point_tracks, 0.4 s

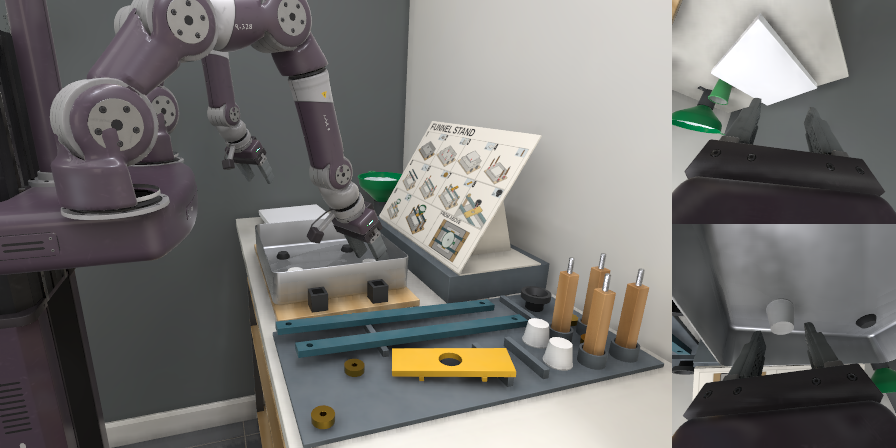R 76 66 934, 38 73 57, -65 -23 73, 56. L -222 -138 1252, 27 63 73, -88 -14 45, 62. Base. Camera 406, -1 -96 -30
0: (350.0, 212.2, 0.866)
1: (382.9, 258.3, 0.907)
2: (358.1, 248.6, 0.962)
10: (240.7, 144.2, 1.165)
11: (247.4, 174.4, 1.271)
12: (270.1, 176.9, 1.234)
base: (0.000, 0.000, 0.000)

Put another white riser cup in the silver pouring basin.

0: (361.8, 185.0, 0.830)
1: (395.7, 235.7, 0.865)
2: (370.8, 226.6, 0.923)
10: (240.4, 144.1, 1.164)
11: (247.2, 174.4, 1.270)
12: (269.9, 176.8, 1.233)
